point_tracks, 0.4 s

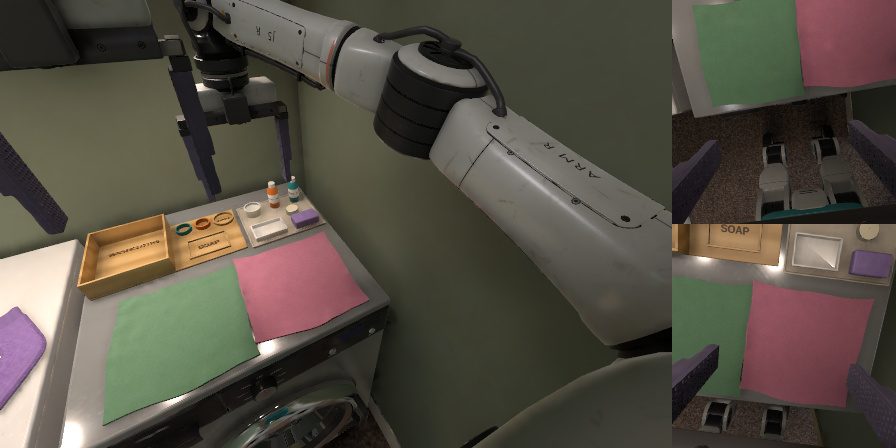R -157 -75 510, 0 77 64, 89 -29 35, 128. L -196 -27 278, 0 76 64, 89 -29 35, 128. Head -27 40. Camera 524, 0 -77 -64
0: (233.7, 114.9, 0.433)
1: (206.4, 192.0, 0.484)
2: (287.6, 172.3, 0.536)
10: (61.6, 57.2, 0.200)
11: (215.2, 178.0, 0.303)
12: (44.5, 217.2, 0.252)
head: (-0.473, 0.698)

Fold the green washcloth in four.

0: (231.7, 112.2, 0.434)
1: (202.9, 188.0, 0.486)
2: (284.5, 170.3, 0.538)
10: (61.5, 70.2, 0.206)
11: (211.8, 183.9, 0.310)
12: (44.6, 222.7, 0.258)
head: (-0.471, 0.696)
